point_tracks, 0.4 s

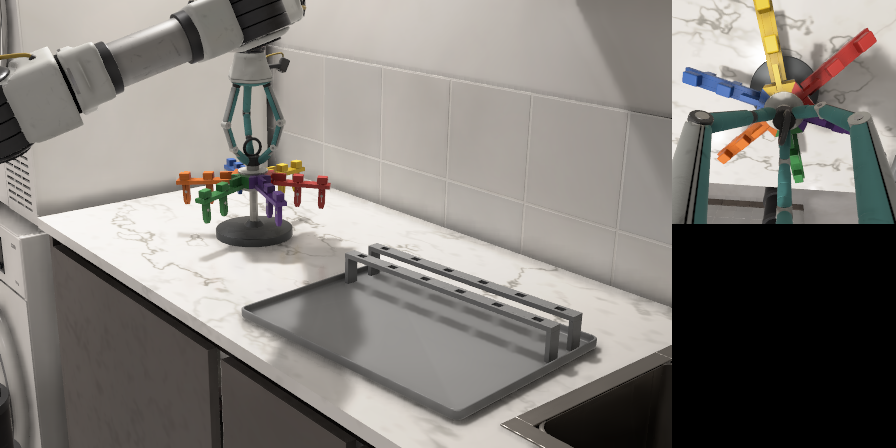R -161 -126 1781, -1 95 31, 23 31 -92, 20, tips 0 -17 197, 15 8 197, -13 8 197. Base. Camera 588, 0 -95 -31
0: (249.7, 94.7, 1.744)
1: (249.5, 154.6, 1.800)
2: (252.5, 159.6, 1.763)
3: (0.000, -0.017, 0.197)
4: (0.015, 0.008, 0.197)
5: (-0.013, 0.008, 0.197)
base: (0.000, 0.000, 0.000)

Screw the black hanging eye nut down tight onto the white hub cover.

0: (250.4, 95.9, 1.745)
1: (262.3, 155.5, 1.802)
2: (241.0, 160.7, 1.763)
3: (0.000, 0.013, 0.184)
4: (-0.026, -0.016, 0.174)
5: (0.025, -0.015, 0.176)
